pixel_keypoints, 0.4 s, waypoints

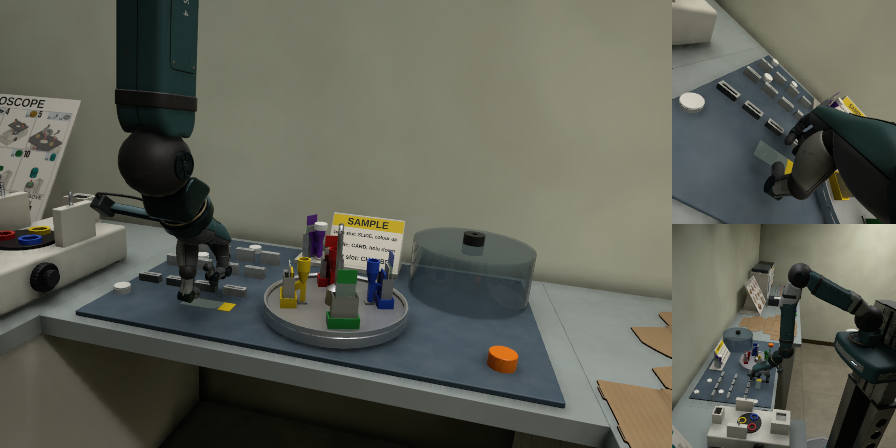R -187 101 692, -6 96 28, 32 -24 92, 19, tips 17 23 106, 17 71 108, 7 43 74. Base. Camera 313, 7 -96 -26

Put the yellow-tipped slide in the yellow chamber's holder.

R367504500359632498376614503t500500501i500500500m500500500 B500500500
